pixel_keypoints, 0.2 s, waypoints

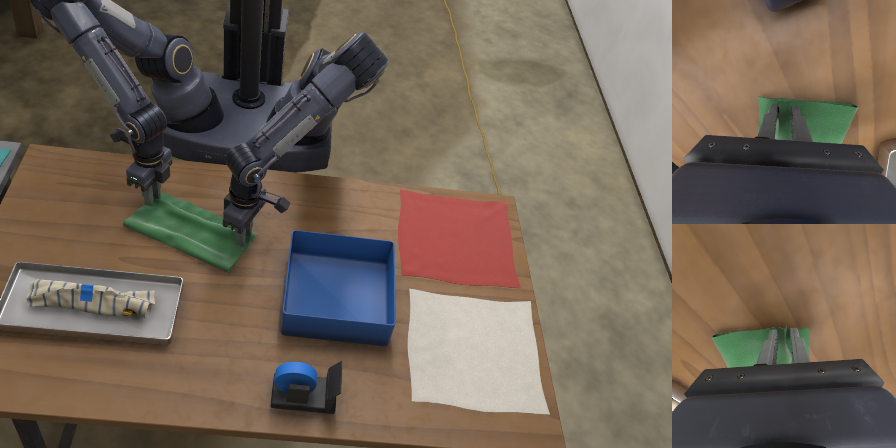R -433 -64 1681, -12 68 73, 41 -63 66, 18. L -211 29 1632, -12 68 72, -42 63 -66, 19. Base. Camera 1248, 12 -68 -73

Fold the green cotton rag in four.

R313402500313465501320452499 L409462499404524501411510498 B499499500
